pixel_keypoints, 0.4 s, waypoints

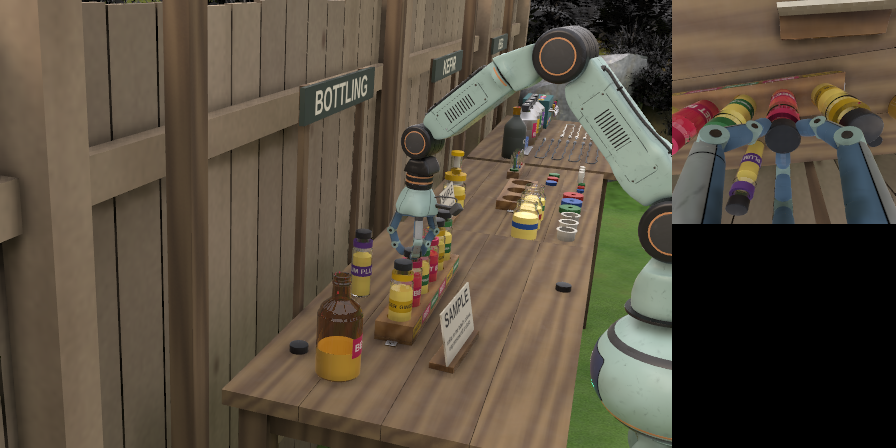R 170 61 1772, -6 95 30, -84 12 -53, 31, tips 0 -25 145, 19 12 144, -21 11 144. Base. Camera 743, 4 -95 -30

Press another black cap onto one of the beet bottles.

R580463500582538497568542501t500503499i496497498m504498498 B500500500
